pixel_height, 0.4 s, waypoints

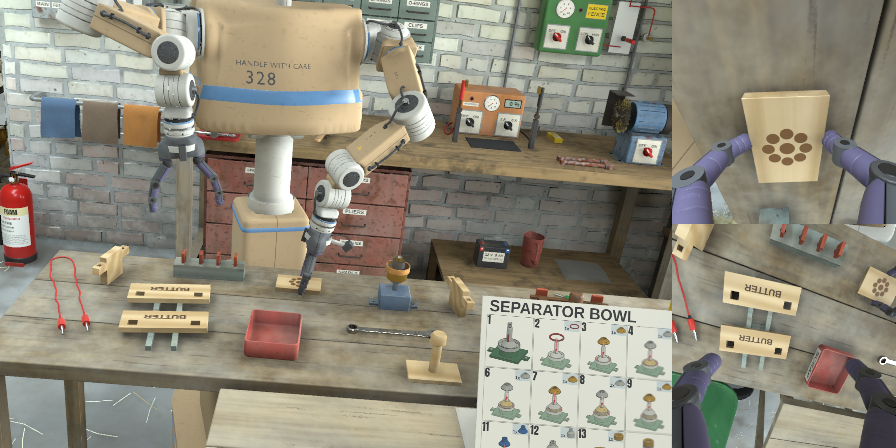R -263 548 1389, 10 99 3, 95 -10 28, 119, tips 0 -68 147, 0 67 147. L -9 796 1555, -22 97 0, -2 0 -100, 64, tips 0 43 146, 0 -37 146. Base. Camera 812, 3 38 92, 100 -9 0

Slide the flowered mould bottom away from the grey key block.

R181202257501502500472t500512500i500482500 L302274031500500500525t500513500i500483500 B500500500
